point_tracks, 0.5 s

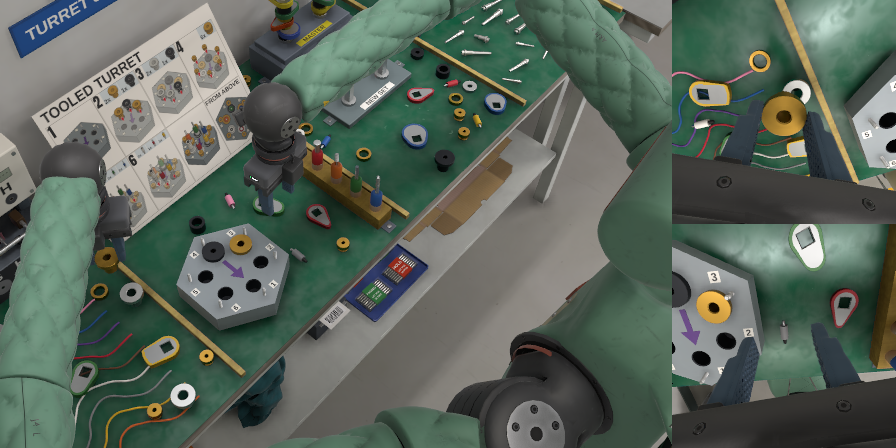R -99 -47 1337, -2 58 81, 56 -67 49, 49. L -372 49 1258, -3 58 82, 99 -12 11, 38. Base. Camera 1198, 2 -58 -82
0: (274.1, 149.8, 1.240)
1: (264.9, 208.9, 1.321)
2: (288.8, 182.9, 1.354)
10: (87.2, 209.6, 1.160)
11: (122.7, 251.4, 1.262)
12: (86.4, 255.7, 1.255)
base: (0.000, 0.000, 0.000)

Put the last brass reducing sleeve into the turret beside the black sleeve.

0: (339.8, 113.4, 1.258)
1: (326.7, 173.5, 1.340)
2: (350.1, 149.3, 1.372)
10: (165.0, 193.9, 1.145)
11: (182.9, 241.0, 1.242)
12: (170.7, 239.0, 1.244)
base: (0.000, 0.000, -0.001)
